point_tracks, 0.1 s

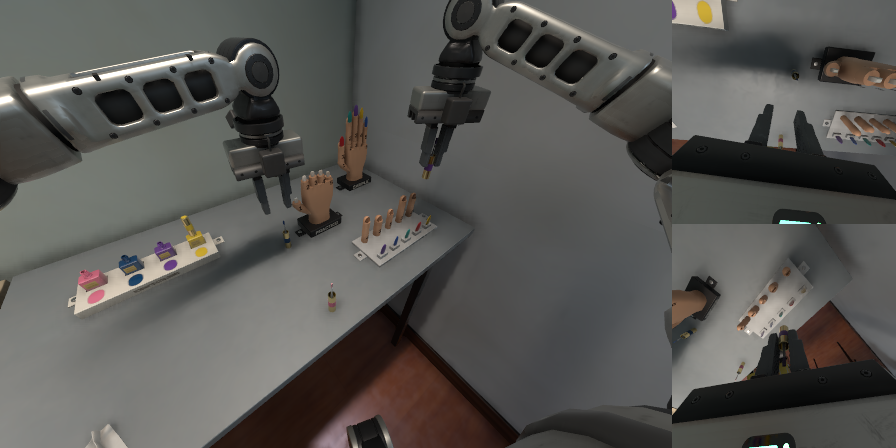R 186 -127 439, 0 76 65, 100 -4 5, 14. L -112 -39 420, 0 76 65, 86 -33 38, 30. Base. Head -16 41. Camera 401, 0 -76 -65
0: (450.2, 87.6, 0.362)
1: (421.2, 158.4, 0.439)
2: (438.0, 157.9, 0.440)
10: (261.8, 138.0, 0.342)
11: (288.0, 198.6, 0.430)
12: (262.2, 206.4, 0.410)
base: (0.000, 0.000, 0.000)
head: (-0.278, 0.710)

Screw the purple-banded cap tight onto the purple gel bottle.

0: (450.4, 87.6, 0.361)
1: (424.6, 158.3, 0.439)
2: (434.8, 158.0, 0.440)
10: (256.8, 135.3, 0.340)
11: (287.5, 195.2, 0.430)
12: (261.2, 206.4, 0.405)
head: (-0.277, 0.709)
